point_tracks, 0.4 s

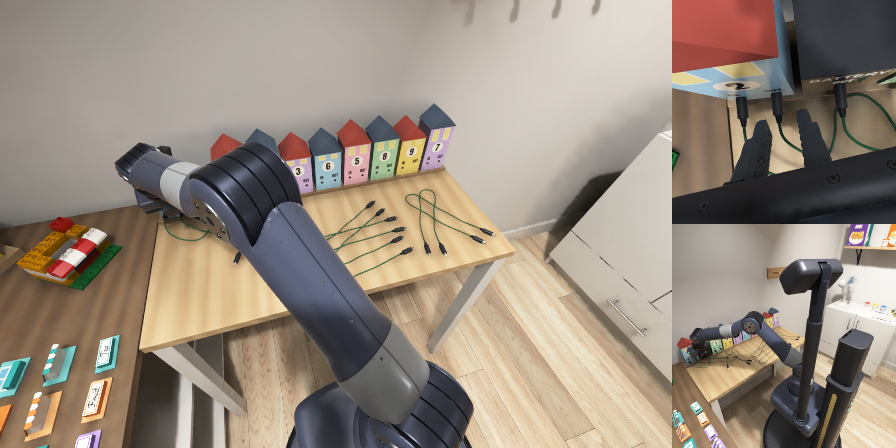R -397 -37 749, -20 30 93, 90 -31 29, 28. Base. Head -16 48. Camera 600, 0 -67 -74
0: (162.8, 189.2, 0.637)
1: (169.1, 211.3, 0.742)
2: (188.9, 205.7, 0.756)
base: (0.000, 0.000, 0.000)
head: (-0.286, 0.833)

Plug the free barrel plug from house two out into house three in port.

0: (192.5, 189.0, 0.635)
1: (184.3, 221.6, 0.716)
2: (198.7, 209.3, 0.745)
